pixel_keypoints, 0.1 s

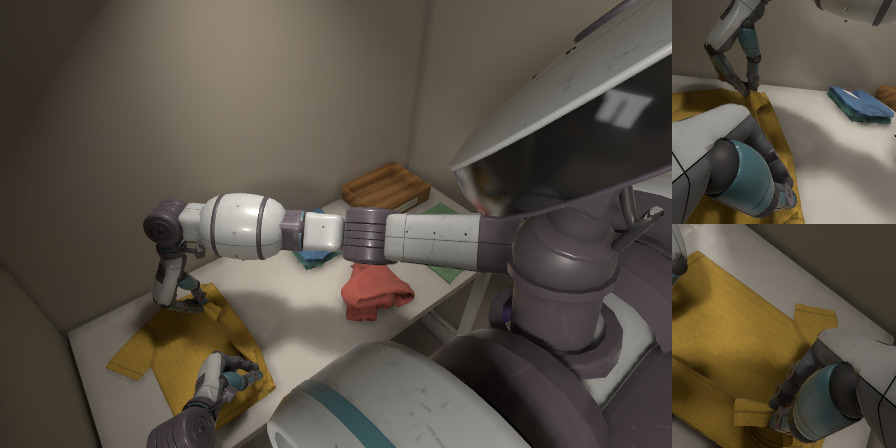R -350 198 1048, 35 50 79, -66 73 -17, 0, tips 23 49 154, 33 67 156, 6 61 154. L -186 332 928, 57 24 79, 60 53 -60, 0, tips 21 -49 154, 25 -67 156, 9 -56 78. Base. Camera 1701, -2 -73 -68

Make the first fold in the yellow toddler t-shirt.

R326602507362621506357631507t502529488i496479491m501492495 L369733504417732501411719505t503470488i505530487m500500500 B500500500
